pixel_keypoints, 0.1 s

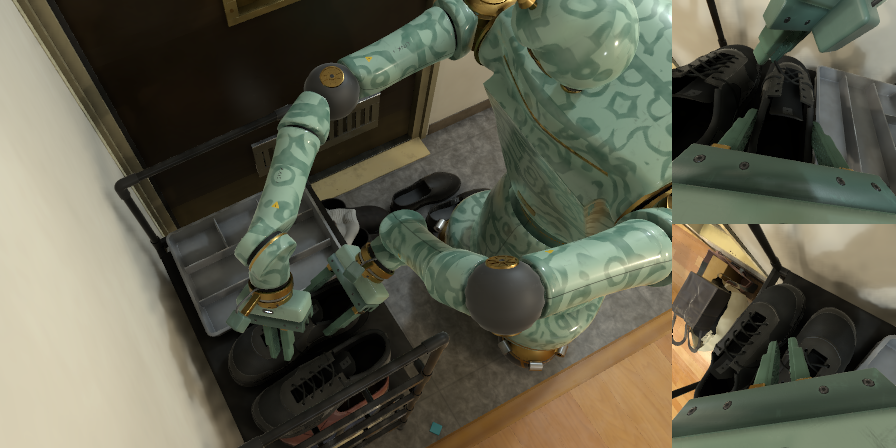R -91 213 983, 6 84 54, -95 -12 30, 14. L -28 154 1045, -69 63 36, -49 -77 42, 72. Camera 1680, -2 -46 -89

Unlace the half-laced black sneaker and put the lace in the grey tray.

R433591498450677498432672498 L529571509473603509495659514
